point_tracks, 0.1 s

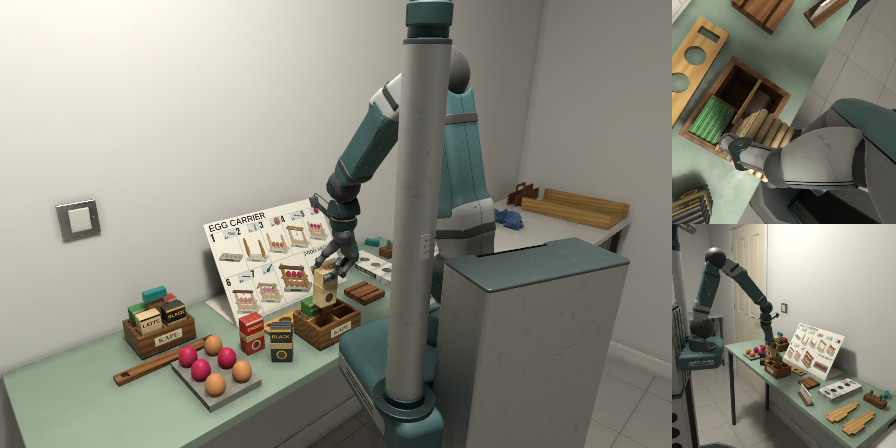R -20 134 1085, -52 85 -2, 68 43 59, 0, tips 69 40 112, 20 44 118, 5 40 64. Base. Camera 692, 0 -94 -34
0: (352.3, 235.9, 1.088)
1: (323.8, 276.7, 1.079)
2: (329.5, 279.6, 1.091)
3: (0.069, 0.040, 0.112)
4: (0.020, 0.044, 0.118)
5: (0.005, 0.040, 0.064)
base: (0.000, 0.000, 0.000)

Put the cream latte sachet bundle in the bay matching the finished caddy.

0: (351.9, 240.0, 1.093)
1: (323.6, 280.6, 1.084)
2: (329.2, 283.5, 1.096)
3: (0.064, 0.043, 0.114)
4: (0.020, 0.042, 0.117)
5: (0.005, 0.040, 0.063)
base: (0.000, 0.000, 0.001)
